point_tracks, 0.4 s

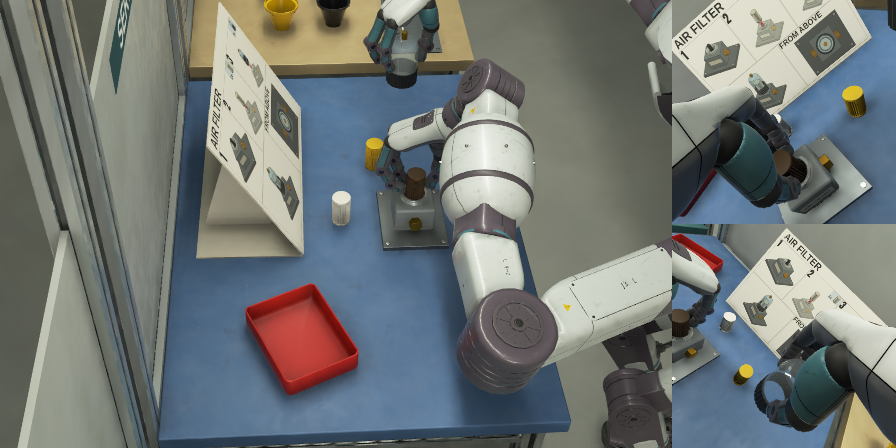R 127 -312 1802, -1 70 71, -92 27 -28, 46, tips 22 24 153, 31 90 155, 6 91 155. L 135 -82 1726, -1 71 71, 99 8 -8, 31, tips 21 -24 153, 30 -73 155, 6 -77 154. Camera 2126, 1 -70 -71
0: (407.2, 0.5, 1.717)
1: (418.9, 52.1, 1.812)
2: (387.1, 60.0, 1.793)
3: (0.022, 0.024, 0.153)
4: (0.031, 0.090, 0.155)
5: (0.006, 0.091, 0.155)
10: (414.5, 125.4, 1.640)
11: (424.3, 178.6, 1.724)
12: (396.2, 176.3, 1.727)
13: (0.021, -0.024, 0.153)
14: (0.030, -0.073, 0.155)
15: (0.006, -0.077, 0.154)

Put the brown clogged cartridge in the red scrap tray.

0: (407.3, 0.4, 1.716)
1: (415.5, 52.8, 1.809)
2: (390.8, 59.0, 1.795)
3: (0.024, 0.057, 0.144)
4: (0.029, 0.068, 0.149)
5: (0.006, 0.079, 0.151)
10: (414.8, 125.6, 1.641)
11: (423.4, 178.7, 1.724)
12: (397.7, 176.6, 1.727)
13: (0.022, -0.025, 0.153)
14: (0.030, -0.073, 0.154)
15: (0.006, -0.069, 0.154)
